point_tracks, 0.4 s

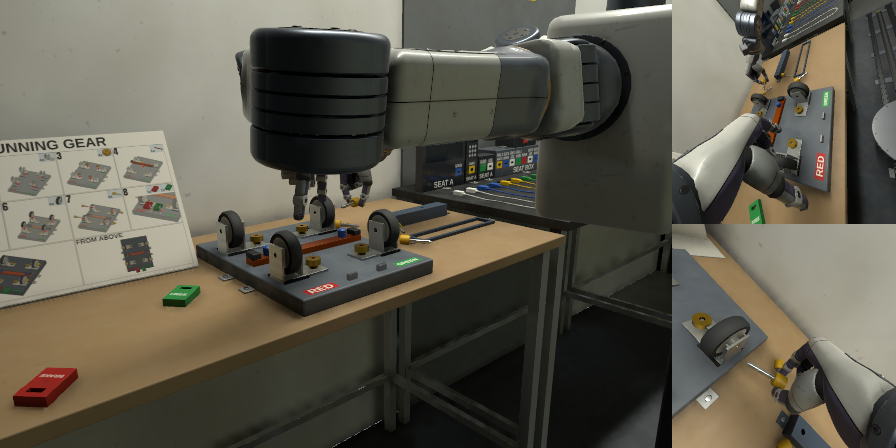R 47 -56 1240, 0 97 23, -81 -13 58, 8, tips 15 30 124, 16 61 125, 6 45 63, -10 42 56, -22 42 51. L -38 -32 804, 3 97 26, -26 25 -93, 72, tips 15 12 123, 16 -106 124, 7 -44 75, -10 -40 66, -21 -39 59. Base. Camera 1164, -2 -97 -25
0: (354.8, 149.3, 1.213)
1: (359.3, 200.3, 1.232)
2: (349.6, 199.0, 1.248)
3: (0.015, 0.030, 0.124)
4: (0.016, 0.061, 0.125)
5: (0.006, 0.045, 0.063)
6: (-0.010, 0.042, 0.056)
7: (-0.022, 0.042, 0.051)
10: (307.1, 124.1, 0.773)
11: (301.0, 209.4, 0.761)
12: (318.8, 196.5, 0.847)
13: (0.015, 0.012, 0.123)
14: (0.016, -0.106, 0.124)
15: (0.007, -0.044, 0.075)
16: (-0.010, -0.040, 0.066)
17: (-0.021, -0.039, 0.059)
base: (0.000, 0.000, 0.000)

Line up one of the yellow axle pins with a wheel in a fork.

0: (352.9, 150.7, 1.194)
1: (354.7, 202.5, 1.214)
2: (349.2, 201.1, 1.230)
3: (0.017, 0.046, 0.119)
4: (0.019, 0.044, 0.119)
6: (-0.011, 0.042, 0.057)
10: (306.9, 124.2, 0.772)
11: (300.8, 209.5, 0.760)
12: (318.6, 196.6, 0.846)
15: (0.007, -0.044, 0.074)
17: (-0.021, -0.039, 0.060)
